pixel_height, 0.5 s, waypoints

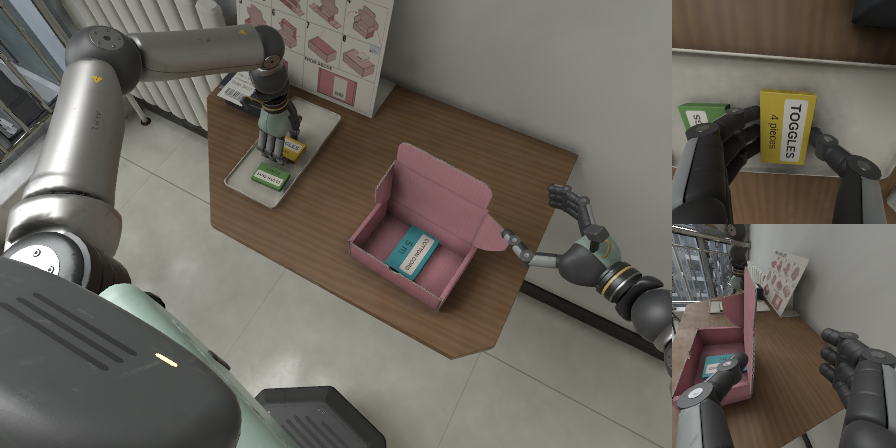R 296 700 371, -51 26 82, 79 -25 56, 84, tips 0 -52 145, 23 50 147, 0 50 147, -23 50 147. L -174 892 688, -1 100 0, 52 1 85, 51, tips 0 36 144, 23 -33 146, 0 -33 146, -23 -33 146. Base. Camera 913, -5 88 47, 100 6 0

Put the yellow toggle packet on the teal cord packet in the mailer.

R533216213500500500501t500500500i500500500m500500500r500500500 L283141037500500500484t500490498i500506499m500506500r500505499 B500500500
